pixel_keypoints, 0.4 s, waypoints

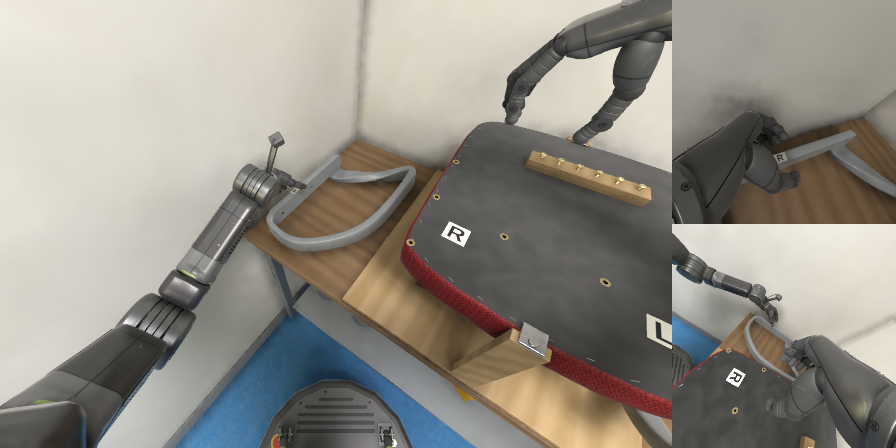R 258 -124 319, -1 63 78, -80 -46 37, 61, tips 15 9 124, 21 84 125, 4 84 125, -13 85 122, -28 87 109. L -118 -118 742, 58 7 81, 73 40 -56, 52, tips 15 -14 124, 21 -80 125, 4 -81 125, -13 -81 121, -28 -83 109. Base. Head 0 48. Camera 623, 0 -63 -78

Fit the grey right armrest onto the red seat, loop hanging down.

R797154500750364497673331502t500500500i500499500m500499500r500499500l500500500 L433439582473456570456443572t500500500i500500500m500500500r500500500l500500500 B500500500
